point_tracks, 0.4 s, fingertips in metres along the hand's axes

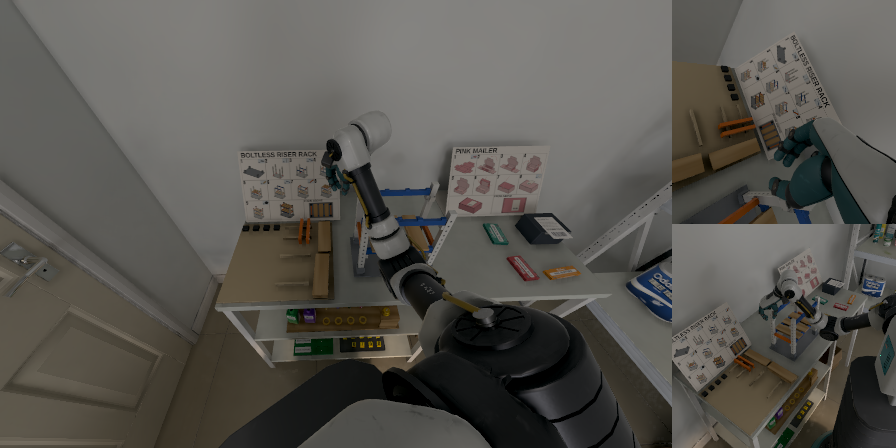R 13 -105 664, 10 68 73, -62 -52 58, 20, tips 15 29 125, 24 64 125, 6 64 126, -10 40 66, -21 40 59. Base. Camera 712, 0 -70 -71
0: (335.3, 150.4, 0.577)
1: (343.8, 190.4, 0.652)
2: (335.2, 184.6, 0.675)
3 thumb: (0.015, 0.029, 0.125)
4 index: (0.024, 0.064, 0.125)
5 middle: (0.006, 0.064, 0.126)
6 ring: (-0.010, 0.040, 0.066)
7 little: (-0.021, 0.040, 0.059)
base: (0.000, 0.000, 0.000)

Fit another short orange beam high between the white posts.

0: (335.1, 150.4, 0.577)
1: (343.7, 190.5, 0.652)
2: (335.0, 184.6, 0.675)
4 index: (0.024, 0.065, 0.126)
5 middle: (0.006, 0.065, 0.126)
base: (0.015, -0.006, 0.219)
